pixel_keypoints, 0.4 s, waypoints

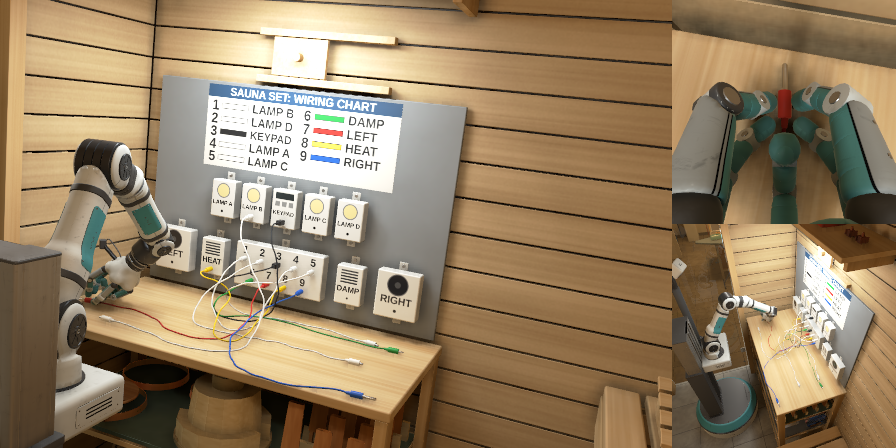R -657 202 1849, -74 63 24, 63 53 56, 25, tips 0 -24 147, 24 -8 147, 10 14 146, 13 -17 93, -15 -5 147. Base. Camera 609, 11 -98 -17

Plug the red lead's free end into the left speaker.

R291570501257604502268613499t500499501i500500500m495494499r500500500l508503498 B500500500
